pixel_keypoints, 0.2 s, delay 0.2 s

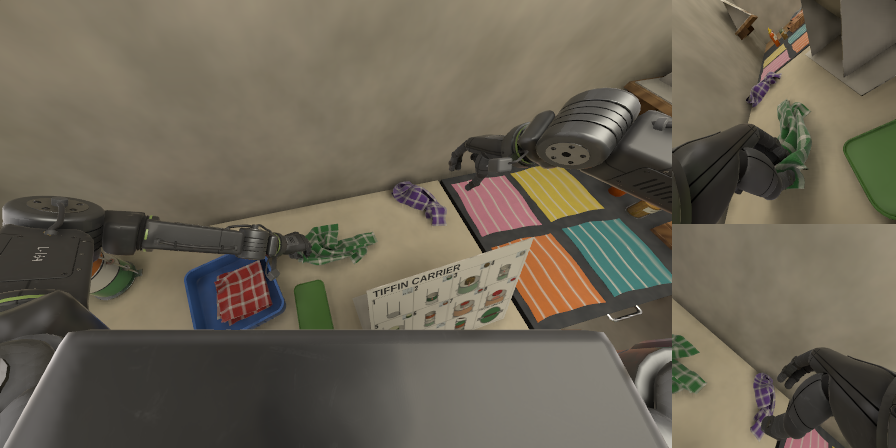R 265 -102 469, 0 51 86, -23 -84 49, 43, tips 13 11 105, 20 66 106, 5 66 105, -8 34 55, -18 33 50. L -107 99 698, 0 50 86, -85 46 -26, 0, tips 13 -36 102, 19 -48 104, 5 -47 104, -8 -36 47, -18 -35 43. Base. Head 0 60. Camera 1539, 0 -50 -87

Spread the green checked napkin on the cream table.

R596359624579440605574412594t500502499i500499499m500499499r500500500l500500500 L454521491458549492464545492t502490496i499506498m499505498r500501500l500500500 B500500500 E501500
